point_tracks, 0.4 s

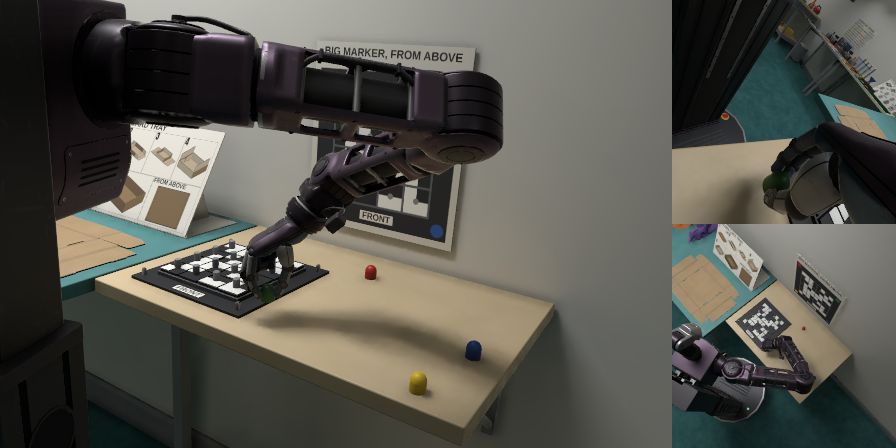R -104 102 880, -6 96 28, -99 -3 -13, 15, tips 13 25 105, 20 53 105, 6 54 106, -8 34 52, -18 33 47. Base. Camera 404, 6 -96 -28
0: (269.5, 214.3, 0.846)
1: (278.7, 289.3, 0.882)
2: (255.5, 289.1, 0.878)
3: (0.013, 0.025, 0.105)
4: (0.020, 0.053, 0.105)
5: (0.006, 0.054, 0.106)
6: (-0.008, 0.034, 0.052)
7: (-0.018, 0.033, 0.047)
base: (0.000, 0.000, 0.000)

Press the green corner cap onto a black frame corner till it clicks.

0: (297.4, 190.4, 0.937)
1: (300.3, 259.8, 0.970)
2: (288.6, 258.4, 0.973)
3: (0.013, 0.033, 0.103)
4: (0.019, 0.049, 0.104)
5: (0.005, 0.050, 0.104)
6: (-0.008, 0.034, 0.049)
7: (-0.018, 0.034, 0.044)
